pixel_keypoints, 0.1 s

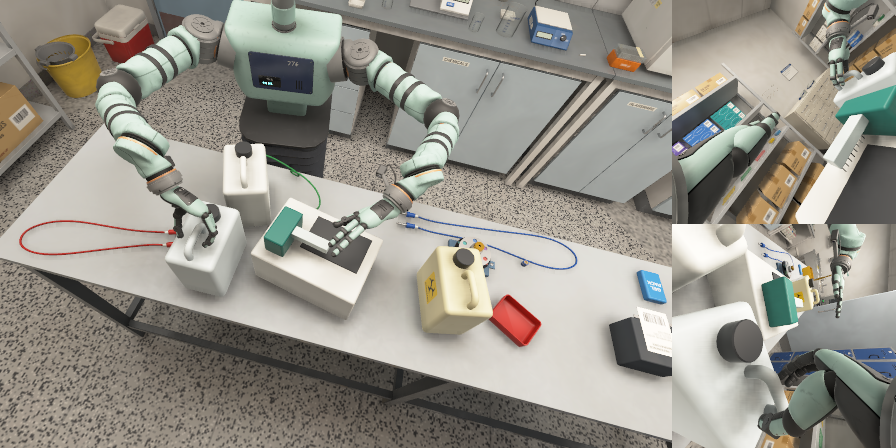R -301 28 716, -21 86 47, 96 26 -4, 46, tips 13 10 104, 20 68 105, 5 69 105. L 36 38 720, -43 71 56, 57 -26 77, 25, tips 47 -87 62, 23 -121 81, 4 -129 86. Base. Camera 853, 11 -52 -85

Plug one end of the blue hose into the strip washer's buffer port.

R360446512346516511373527512t500500500i500500500m500500500 L544462500522519503509531496t499500500i500500500m499500499 B500500500
